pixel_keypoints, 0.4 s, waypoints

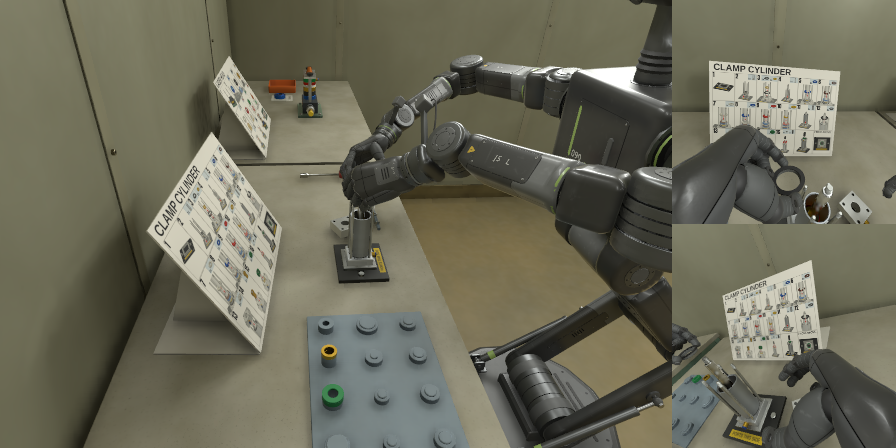R 76 -111 1074, 6 90 -44, -100 3 -8, 60, tips 15 9 125, 23 84 126, 6 84 125, -10 40 66, -21 39 59. L 50 -62 852, -18 29 94, 97 -11 22, 21, tips 15 -21 125, 15 -71 126, 7 -43 73, -10 -41 65, -21 -39 58. Base. Camera 614, 2 -85 -53

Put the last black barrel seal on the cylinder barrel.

R525373500546431500511432500t500500500i500500500m501500500r500500500l500500500 L541392569534430559518432561t500499500i500501500m500500500r500501500l500500500 B500500500
